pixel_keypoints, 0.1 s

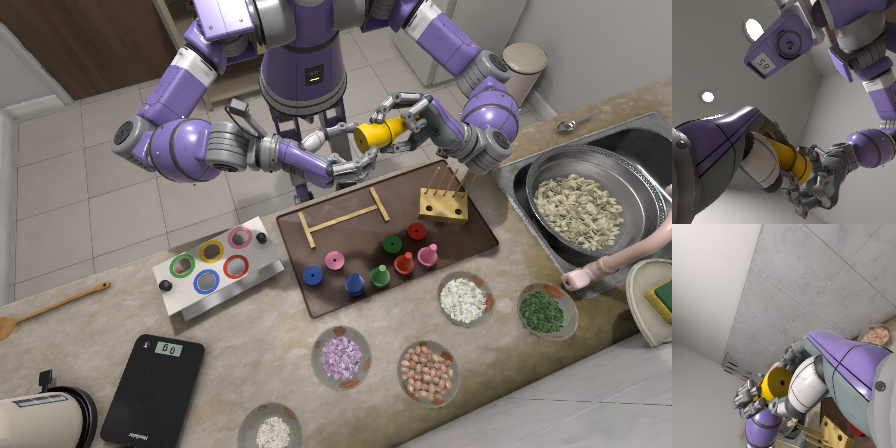R 42 -137 572, 87 -45 21, 50 81 -31, 42, tips 15 18 124, 24 76 126, 6 75 125, -10 43 56. L 79 -155 583, -88 40 -24, 29 87 40, 33, tips 14 -21 124, 23 -69 125, 5 -69 124, -10 -43 56. Base. Camera 855, -2 -44 -90

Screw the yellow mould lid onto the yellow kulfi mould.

R463419502519359497534391506t503531491i498483497m500484495r500500500 L602327499548378493543345506t503470492i499515496m500516493r500500500 B500500500
